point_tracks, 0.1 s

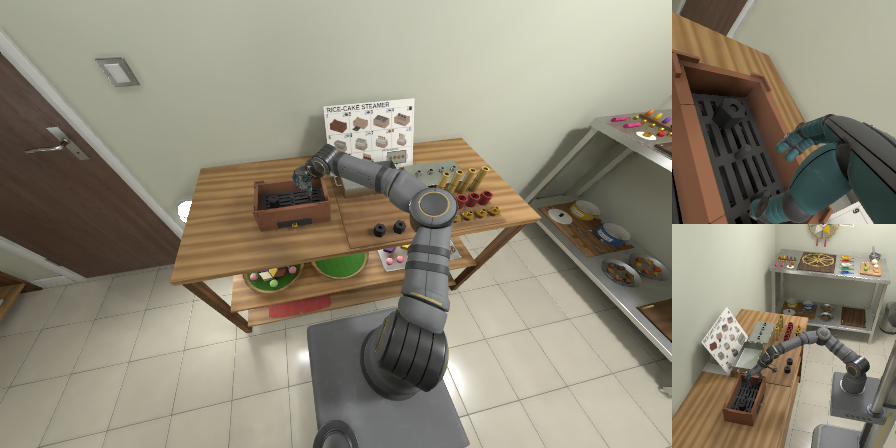R -117 -131 808, -6 58 82, -67 -63 40, 52, tips 13 7 105, 20 71 105, 5 71 105. Base. Camera 711, 0 -62 -79
0: (300.1, 160.0, 0.710)
1: (308.6, 192.5, 0.794)
2: (296.5, 181.3, 0.822)
3: (0.013, 0.007, 0.105)
4: (0.020, 0.071, 0.105)
5: (0.005, 0.071, 0.105)
base: (0.000, 0.000, 0.000)

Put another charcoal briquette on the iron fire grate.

0: (322.8, 163.7, 0.702)
1: (329.2, 196.3, 0.785)
2: (316.0, 184.7, 0.815)
3: (0.012, 0.007, 0.105)
4: (0.020, 0.072, 0.105)
